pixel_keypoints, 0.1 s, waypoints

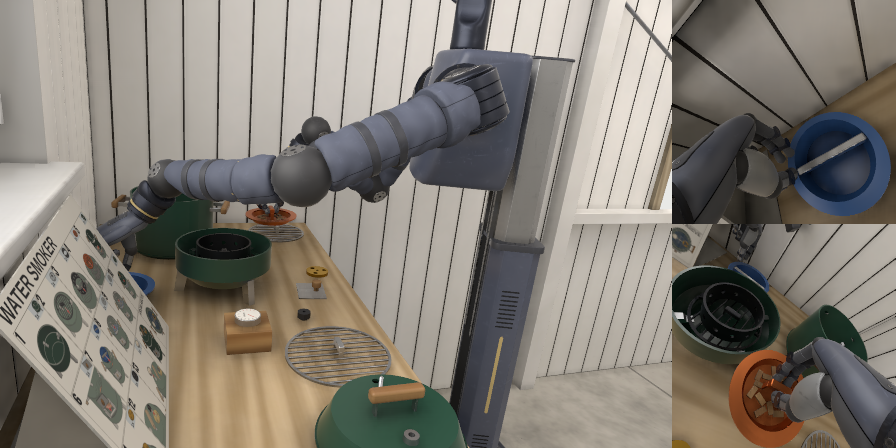R -164 -40 1243, -9 95 30, -97 -1 -25, 7, tips 15 35 124, 24 56 125, 6 57 125, -10 42 56, -22 42 51. L -434 98 965, -8 95 30, 94 -3 35, 13, tips 15 -33 124, 23 -61 126, 6 -61 125, -10 -40 66, -22 -39 59. Base. Camera 1251, 8 -95 -30

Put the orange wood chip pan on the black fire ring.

R430401478432474478423474479t501518493i498491497m500492496r500500500l501500500 L275485500289572501267573499t500500500i500500500m501500500r500500499l500500499 B500500500
